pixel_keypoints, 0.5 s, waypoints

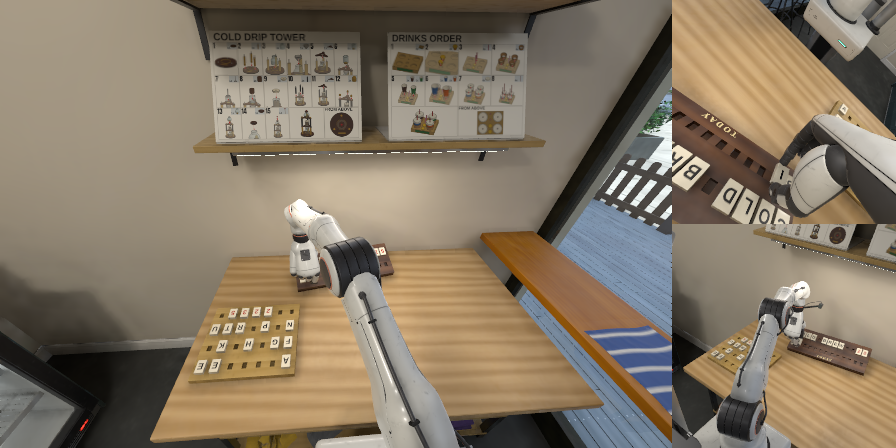R -104 208 969, -8 53 85, 21 84 -50, 18, tips 21 40 176, 22 94 178, 9 64 89, -14 61 80, -31 59 73. Base. Camera 805, 0 -82 -57

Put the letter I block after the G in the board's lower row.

R474558511474570506475578514t501510498i501490498m500499500r500500500l501499501 B501499500
